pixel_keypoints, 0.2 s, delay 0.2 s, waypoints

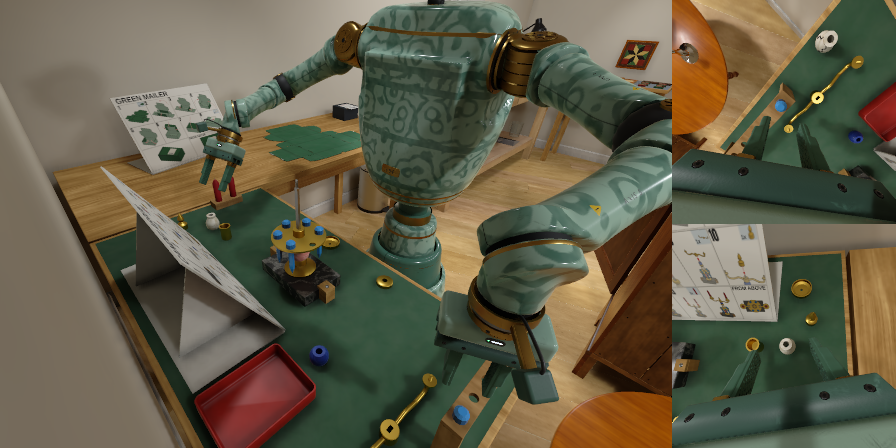R -349 -115 917, -34 94 2, -85 -31 43, 68. L 168 197 411, -3 83 56, -95 -20 24, 38. Base. Camera 546, 3 -84 -54

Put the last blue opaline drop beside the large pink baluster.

R391379500 L669649473614734473662754476 B500500500
